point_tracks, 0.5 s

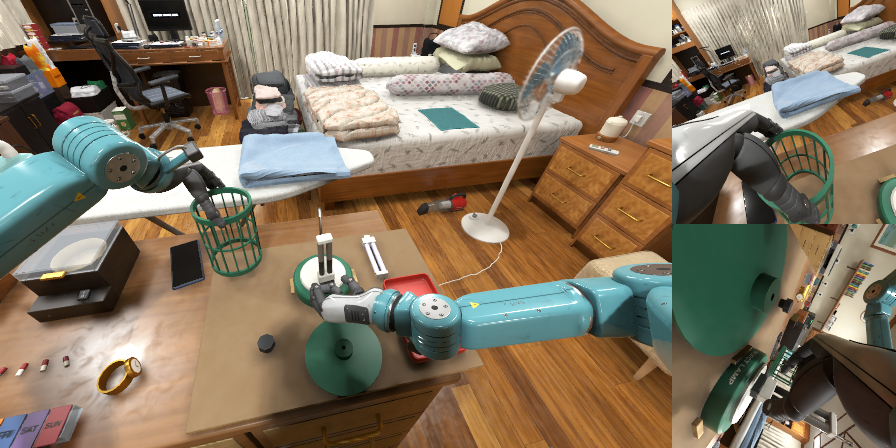R -11 121 546, -28 -30 91, -95 20 -23, 30, tips 15 16 124, 15 77 125, 7 44 74. L -232 -42 541, 37 60 71, 33 63 -70, 96, tips 15 16 121, 22 -109 123, 4 -107 125. Base. Head -17 42. Camera 536, 0 -75 -67
0: (349.0, 321.0, 0.437)
1: (341.1, 280.1, 0.552)
2: (317.3, 286.3, 0.540)
3: (0.015, 0.016, 0.124)
4: (0.015, 0.077, 0.125)
5: (0.007, 0.044, 0.074)
10: (170.0, 155.2, 0.456)
11: (219.3, 220.1, 0.501)
12: (217.4, 186.5, 0.582)
13: (0.015, 0.016, 0.121)
14: (0.022, -0.109, 0.123)
15: (0.004, -0.107, 0.125)
base: (0.000, 0.000, 0.000)
head: (-0.304, 0.729)

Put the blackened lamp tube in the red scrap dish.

0: (344.1, 310.4, 0.463)
1: (334.4, 273.9, 0.576)
2: (316.6, 278.7, 0.567)
3: (0.015, 0.023, 0.124)
4: (0.015, 0.068, 0.125)
5: (0.007, 0.044, 0.075)
10: (170.0, 155.1, 0.456)
11: (219.2, 219.7, 0.501)
12: (217.4, 186.7, 0.581)
13: (0.014, 0.002, 0.124)
14: (0.020, -0.094, 0.127)
15: (0.006, -0.099, 0.126)
head: (-0.303, 0.729)
